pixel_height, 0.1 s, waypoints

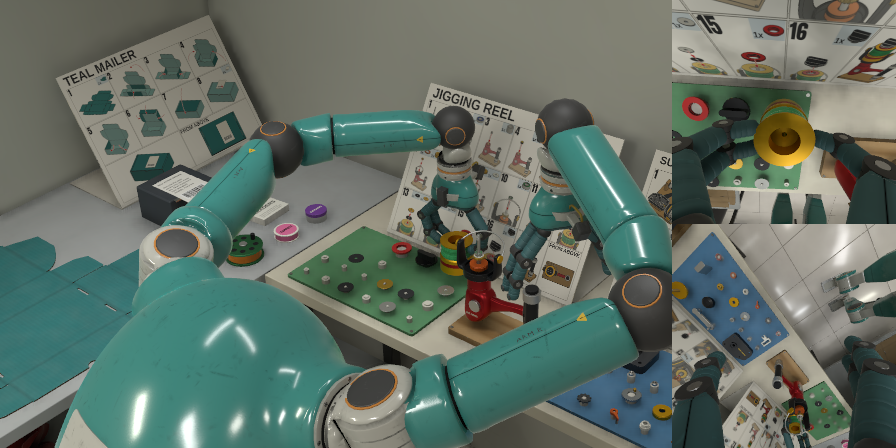R 246 899 1307, 0 100 1, -97 0 -24, 126, tips 0 -75 146, 12 74 147, -12 74 147. L 132 1081 1687, 0 100 0, 73 0 -68, 50, tips 0 36 135, 12 -32 131, -12 -32 131. Base. Camera 1153, -4 52 85, 100 8 0

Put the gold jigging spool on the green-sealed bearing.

R559275254500501500500 L456234094500499500485t500487496i500507498m500508497 B500500500
